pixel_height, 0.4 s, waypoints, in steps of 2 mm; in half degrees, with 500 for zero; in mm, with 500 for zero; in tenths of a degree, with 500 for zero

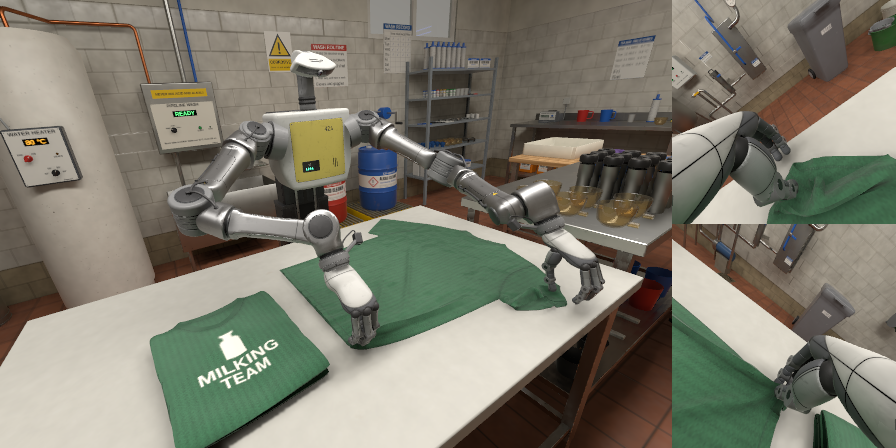R 24 447 495, 0 100 0, 51 0 -86, 0, tips 19 50 132, 25 62 136, 6 59 135, -11 53 131. L 521 456 609, 1 100 -3, -51 3 86, 38, tips 14 -25 134, 25 -79 135, 6 -78 135, -11 -80 131. Base. Camera 1308, -3 37 93, 100 7 0

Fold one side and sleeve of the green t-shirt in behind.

R361332431500500500500t503528485i496477489m500489494r500500500 L563296418500500500502t499502500i500501500m500500500r500501500 B500500500
